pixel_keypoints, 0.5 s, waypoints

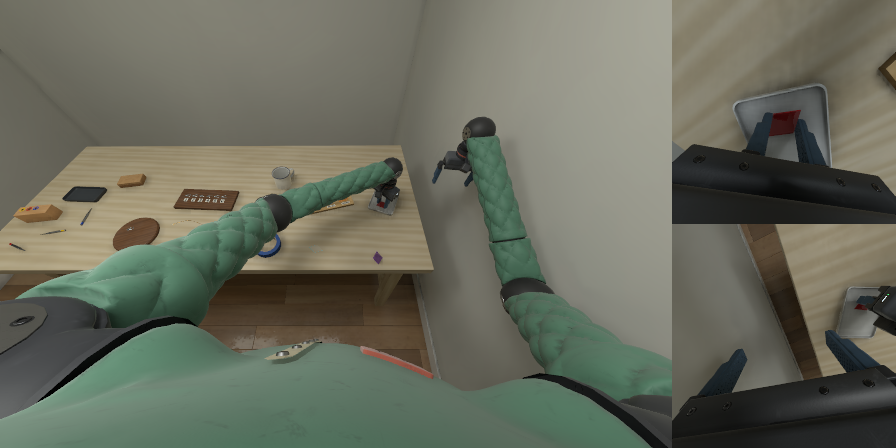R 443 -165 866, 0 57 82, -99 -11 8, 110. L 219 -98 1056, 0 58 82, -67 -61 43, 33. Camera 834, 0 -57 -82

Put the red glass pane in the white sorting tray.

R627397499630437499596433500 L549442505542466502548472508
